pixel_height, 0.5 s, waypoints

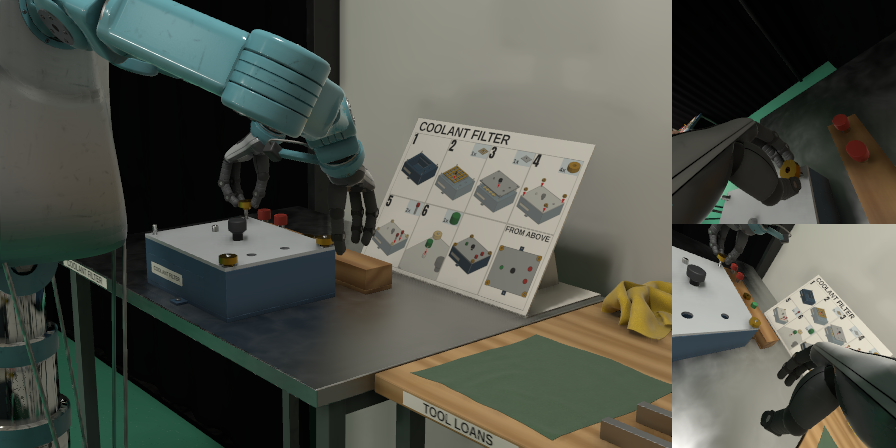R 22 364 1369, 0 100 0, 47 0 89, 49, tips 16 15 124, 23 79 125, 6 79 125. L -167 384 1740, 0 100 -1, 86 0 -50, 22, tips 15 -29 123, 24 -65 125, 6 -66 125. Base. Camera 511, 0 24 97, 100 0 0

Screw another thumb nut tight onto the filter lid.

R350239147500500500499t501500500i500500500m500500500 L246201122500500500485t501484495i498508498m499509496 B500500500
